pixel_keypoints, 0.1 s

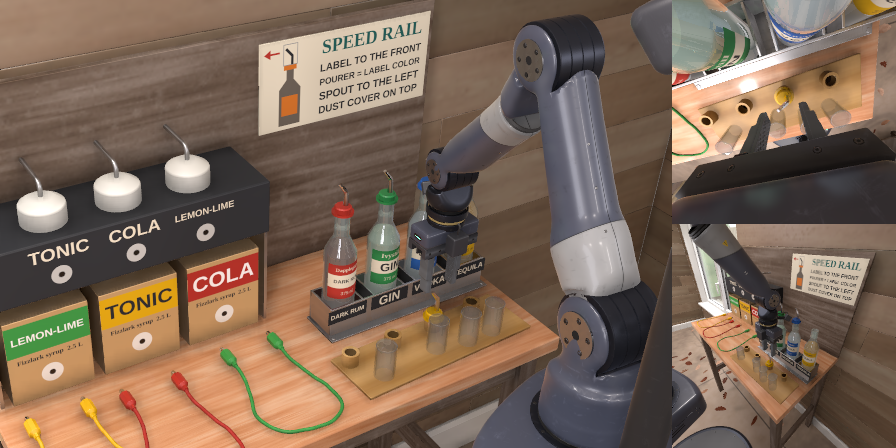R 176 96 1763, -5 84 54, 84 -26 48, 44. Base. Camera 1125, 5 -84 -53

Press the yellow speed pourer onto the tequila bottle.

R608501502 B500500500
